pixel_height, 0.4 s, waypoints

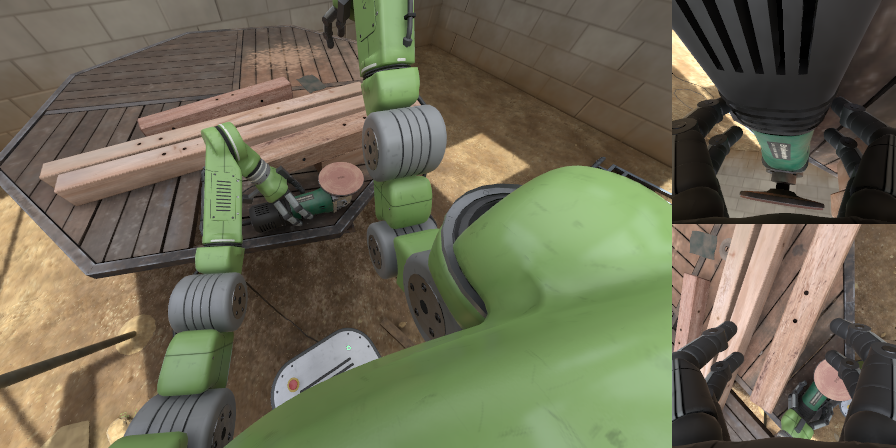R 40 220 598, -1 89 45, 76 30 -58, 90, tips 18 -53 147, 18 53 147, -18 53 147, -18 -53 147. L -104 528 405, 50 86 4, -29 12 95, 90, tips 18 53 146, 18 -53 147, -18 -53 147, -18 53 147. Camera 570, 0 84 54, 100 0 0

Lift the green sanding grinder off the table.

R353050350500500500499t500500500i500500500m500500500r500500500 L299205041500500500486t500490500i500508500m500508500r500492500
